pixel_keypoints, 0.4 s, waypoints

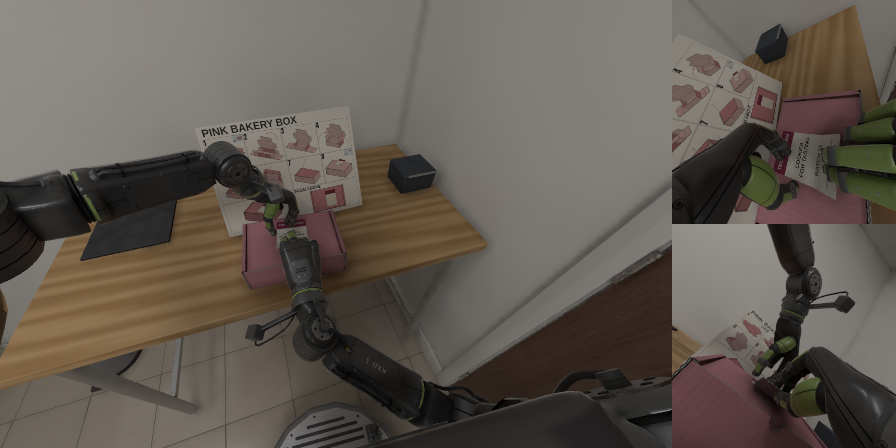R -102 50 581, -17 -23 96, -18 -95 -26, 0, tips 15 41 124, 24 53 125, 7 51 125, -10 43 56, -22 42 51. L -138 5 628, -10 78 62, -59 45 -66, 36, tips 15 -22 124, 24 -73 126, 6 -73 126, -10 -40 66, -21 -39 60. Base. Head -12 47. Camera 1422, 0 -68 -73

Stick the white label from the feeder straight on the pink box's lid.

R456560498t500511497i499496498m499492495r500500500l500500500 L444450481438519487453505480t500500500i500501500m500501500r500500500l500500500 B500500500
